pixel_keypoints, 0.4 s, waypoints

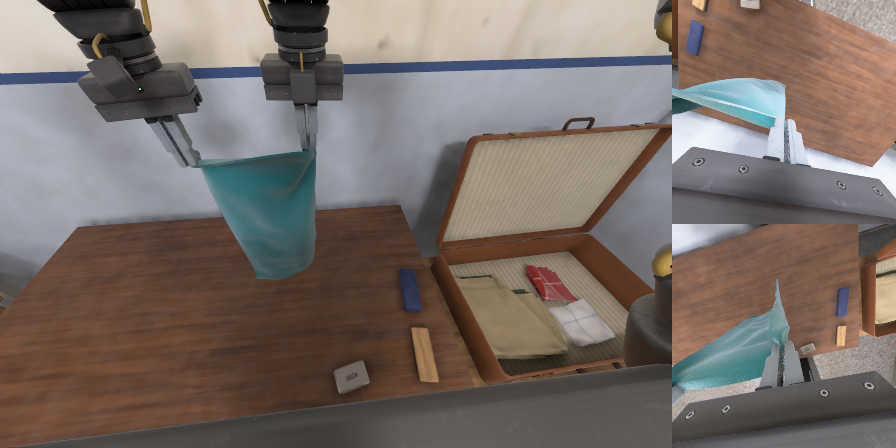R -49 -149 398, -3 66 75, 100 -3 6, 5. L -243 -108 364, 3 66 75, -98 17 -11, 4. Base. Head -6 49. Camera 841, 0 -66 -75

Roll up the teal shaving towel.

R467252505468374504479373503 L299271505344401504356399503 B500500500
